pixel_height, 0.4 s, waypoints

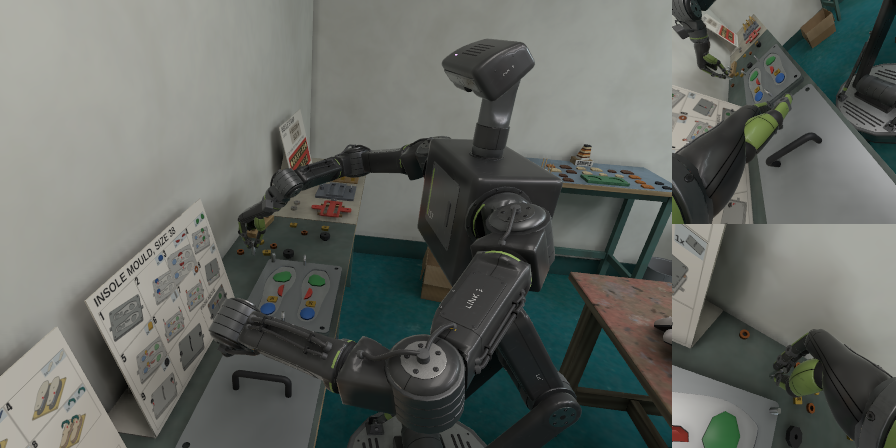R -212 595 1072, 0 100 1, -97 0 24, 3, tips 15 37 124, 24 53 126, 6 56 126, -10 42 58, -22 41 52. L -102 617 610, 0 100 1, -12 1 -99, 0, tips 65 -95 79, 23 -80 105, 5 -84 111, -13 -78 106, -31 -68 91. Base. Camera 699, 2 44 90, 100 -5 0

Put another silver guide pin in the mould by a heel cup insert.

R246269105499471500497t501508497i499496498m500495498r500500500l500500500 L266368082t501499500i500501500m500499499r500500500l500500500 B500500500
